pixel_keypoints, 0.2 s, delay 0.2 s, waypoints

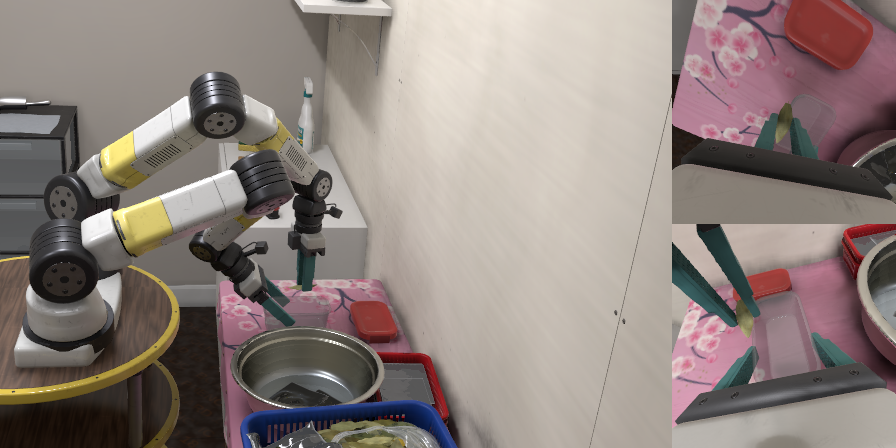R -120 208 2021, 64 65 41, 18 40 -90, 90. L -77 144 2051, -8 92 39, 41 39 -83, 23. Camera 1063, 7 -92 -39

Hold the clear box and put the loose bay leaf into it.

R419576505444601510458631517 L471522501470594502464584500
